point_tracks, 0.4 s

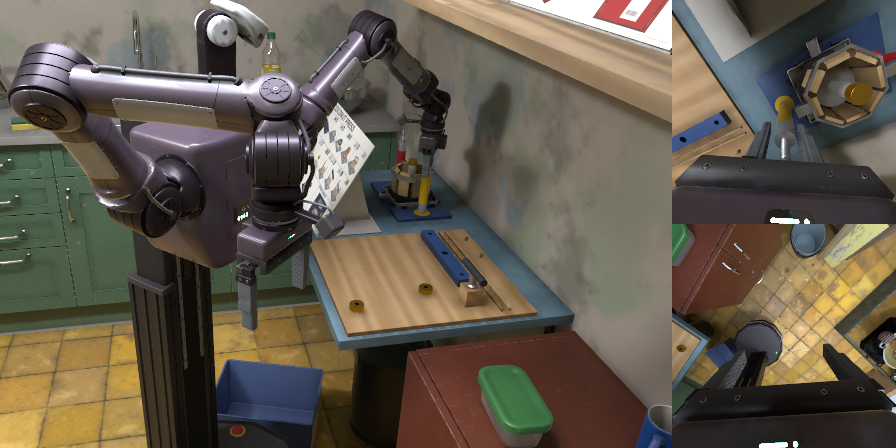R -84 104 880, -5 89 46, -50 37 -78, 110. L 266 -155 1841, -5 89 46, 31 -42 85, 36. Base. Camera 842, 5 -89 -46
0: (275.2, 221.1, 0.825)
1: (300.0, 277.0, 0.930)
2: (246.4, 320.6, 0.829)
10: (430.7, 130.6, 1.787)
11: (427.6, 166.5, 1.865)
12: (424.0, 173.2, 1.817)
base: (0.000, 0.000, 0.000)

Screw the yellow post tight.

0: (275.1, 221.0, 0.825)
1: (300.0, 276.9, 0.930)
2: (246.3, 320.5, 0.829)
10: (430.6, 130.7, 1.787)
11: (426.8, 167.9, 1.856)
12: (424.6, 172.0, 1.827)
